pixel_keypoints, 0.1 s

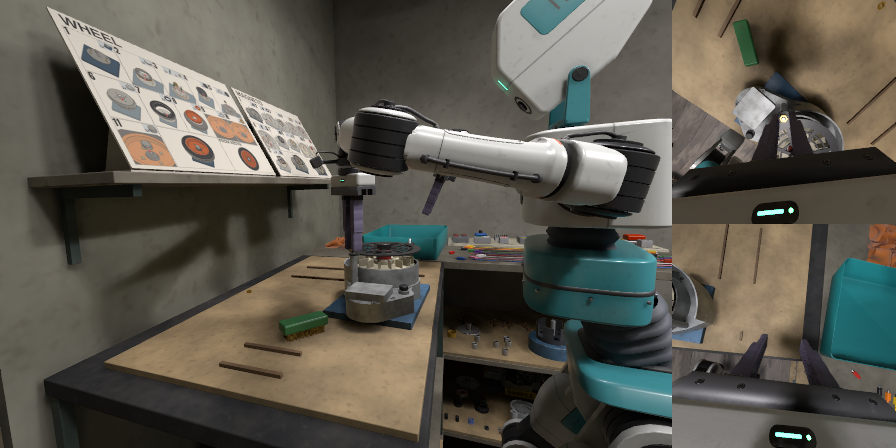R 323 -48 1115, -32 91 25, 37 -12 92, 60. L 41 50 749, 3 99 11, -46 -8 89, 19. Base. Camera 1153, -3 -99 -11

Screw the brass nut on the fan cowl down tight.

R603430500 L515454500509529491524531509 B500500500
